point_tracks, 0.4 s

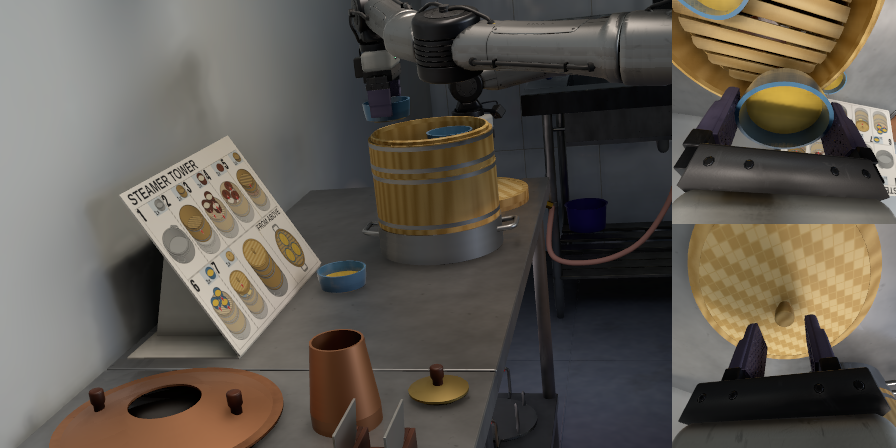R 300 -136 2072, 13 95 27, 77 8 -63, 44. L 92 -216 1721, 13 96 26, -23 29 -93, 87. Base. Camera 557, -13 -95 -27
0: (466.3, 107.5, 2.039)
1: (458.8, 160.8, 2.092)
2: (483.9, 161.7, 2.052)
10: (377.5, 38.8, 1.689)
11: (379.7, 110.0, 1.671)
12: (390.4, 100.0, 1.771)
base: (0.000, 0.000, 0.000)

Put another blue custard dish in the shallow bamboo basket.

0: (466.2, 107.4, 2.039)
1: (458.8, 160.6, 2.092)
2: (483.9, 161.6, 2.052)
10: (388.8, 35.2, 1.724)
11: (390.3, 104.4, 1.712)
12: (401.4, 95.9, 1.798)
